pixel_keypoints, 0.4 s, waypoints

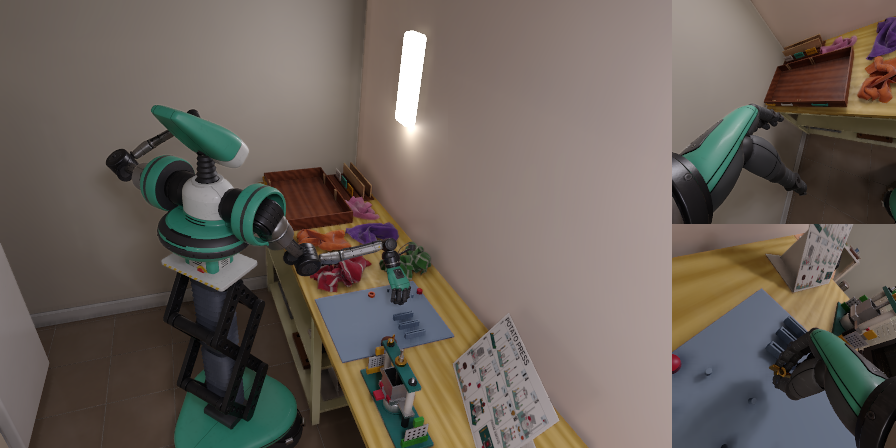R 251 294 1782, -4 85 52, 42 49 -76, 10, tips 15 32 124, 21 57 125, 4 57 125, -13 53 122, -28 53 109. L -500 -287 1971, -4 86 52, -50 43 -75, 96, tips 15 12 123, 21 -106 124, 4 -106 125, -13 -107 122, -28 -104 102. Base. Camera 2044, 4 -85 -52

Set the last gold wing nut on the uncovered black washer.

R570584410565621411569625417t501510497i499494497m500496498r501498499l500500500 L382360500 B500500500
